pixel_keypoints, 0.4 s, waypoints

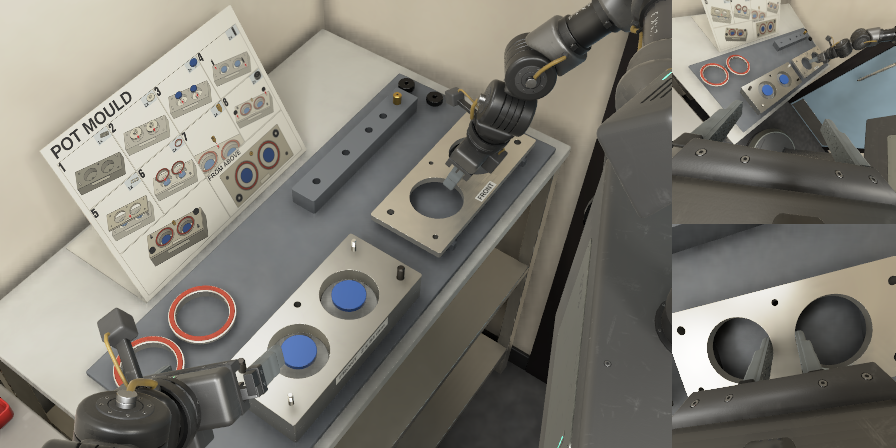R 211 -85 1529, -25 45 86, 60 -62 50, 32. L -117 144 873, 24 -14 96, 94 -21 -26, 110. Base. Camera 2001, -1 -63 -78

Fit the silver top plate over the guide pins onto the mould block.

R647360490614427492627406489 L332776500 B500500500
